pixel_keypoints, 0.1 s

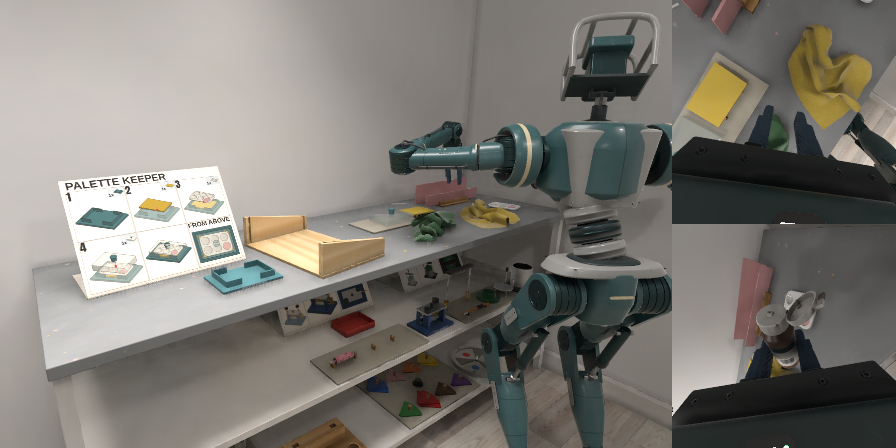R 844 -180 1759, -56 35 76, 68 71 17, 30. L 457 -168 1630, 21 81 55, 84 15 -53, 30. Base. Camera 447, 0 -96 -27

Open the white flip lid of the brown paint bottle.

R719416513690430514695442508 L615392500 B500500500
